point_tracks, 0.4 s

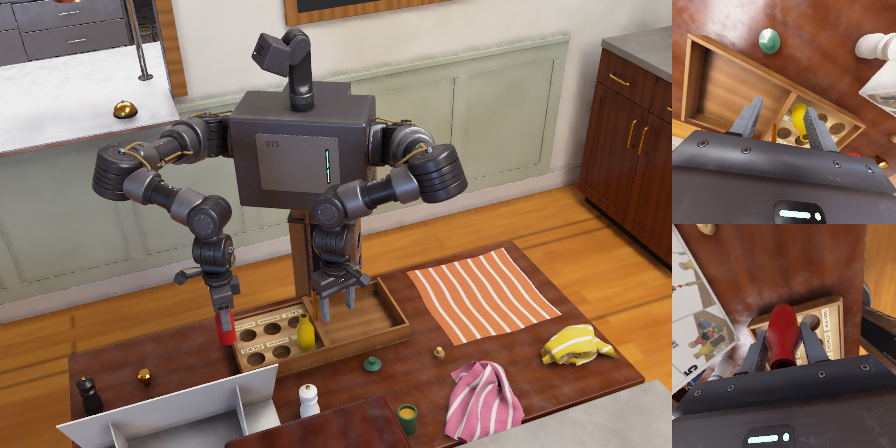R -264 225 1652, 4 81 58, -28 -55 79, 43. L 4 202 1643, 4 82 57, -82 35 -44, 58. Base. Camera 1272, -4 -82 -57
0: (217.2, 278.8, 1.583)
1: (226.1, 326.4, 1.627)
2: (222.1, 309.0, 1.677)
10: (334.8, 268.8, 1.574)
11: (323.1, 315.3, 1.625)
12: (350.3, 301.9, 1.660)
base: (0.000, 0.000, 0.000)

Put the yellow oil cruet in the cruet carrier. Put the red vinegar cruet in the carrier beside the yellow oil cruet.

0: (236.9, 277.6, 1.583)
1: (245.2, 324.6, 1.629)
2: (240.7, 308.4, 1.675)
10: (372.2, 273.1, 1.569)
11: (362.7, 321.8, 1.614)
12: (383.1, 303.9, 1.662)
